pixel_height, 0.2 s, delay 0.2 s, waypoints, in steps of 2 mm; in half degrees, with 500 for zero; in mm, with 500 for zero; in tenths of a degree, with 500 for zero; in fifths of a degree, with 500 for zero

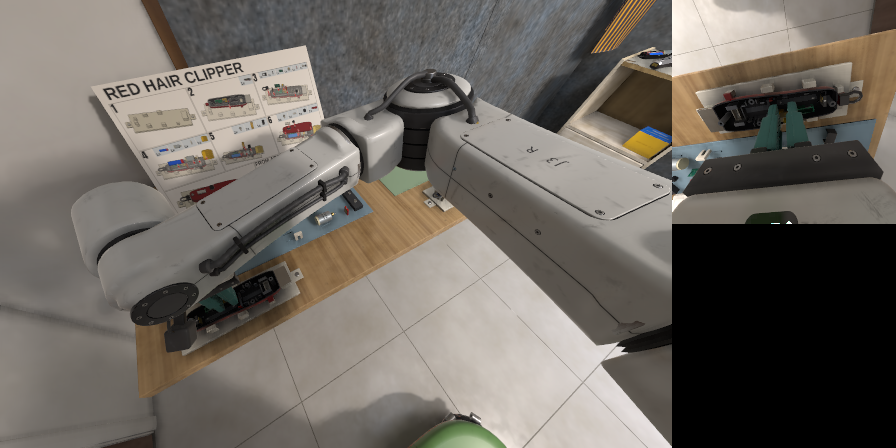R -200 410 127, 1 100 0, -87 1 -49, 13. Base. Head -28 54. Camera 1301, 0 81 58, 100 0 0

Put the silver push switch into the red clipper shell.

R224299444500500501495 B499500500
